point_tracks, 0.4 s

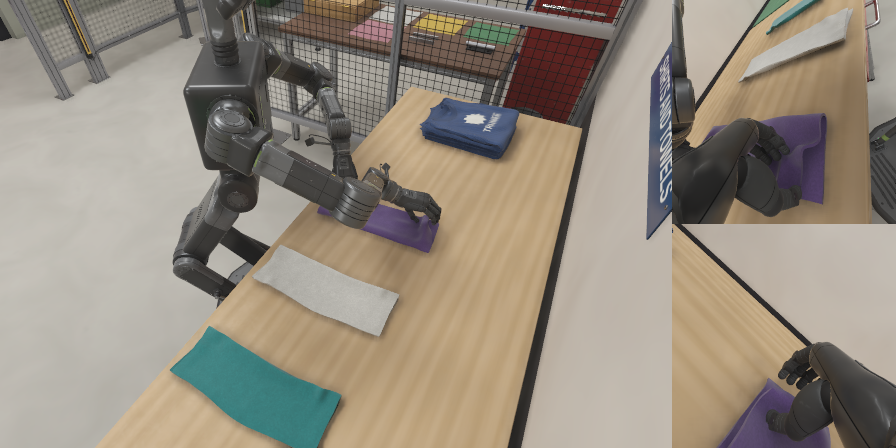R 289 -20 1307, 40 68 61, 90 -16 -42, 42, tips 15 18 124, 21 75 126, 4 75 126, -12 75 121, -28 78 109. L 14 -100 1392, 1 71 70, -16 -69 70, 42, tips 15 -18 124, 21 -76 125, 4 -76 125, -13 -76 122, -28 -77 109. Base. Camera 1761, 0 -69 -72
0: (413.8, 189.4, 1.234)
1: (414.9, 218.3, 1.320)
2: (434.0, 215.1, 1.294)
3: (0.015, 0.018, 0.124)
4: (0.021, 0.075, 0.126)
5: (0.004, 0.075, 0.126)
6: (-0.012, 0.075, 0.121)
7: (-0.028, 0.078, 0.109)
10: (339.1, 165.5, 1.308)
11: (337.6, 188.1, 1.414)
12: (340.7, 199.7, 1.370)
13: (0.015, -0.018, 0.124)
14: (0.021, -0.076, 0.125)
15: (0.004, -0.076, 0.125)
16: (-0.013, -0.076, 0.122)
17: (-0.028, -0.077, 0.109)
base: (0.000, 0.000, 0.000)

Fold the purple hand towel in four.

0: (414.1, 188.8, 1.233)
1: (415.4, 217.7, 1.319)
2: (434.1, 214.6, 1.293)
3: (0.015, 0.019, 0.125)
4: (0.021, 0.076, 0.126)
5: (0.004, 0.076, 0.125)
6: (-0.012, 0.076, 0.121)
10: (339.1, 165.0, 1.307)
11: (337.6, 187.7, 1.413)
12: (340.7, 199.2, 1.369)
16: (-0.012, -0.075, 0.122)
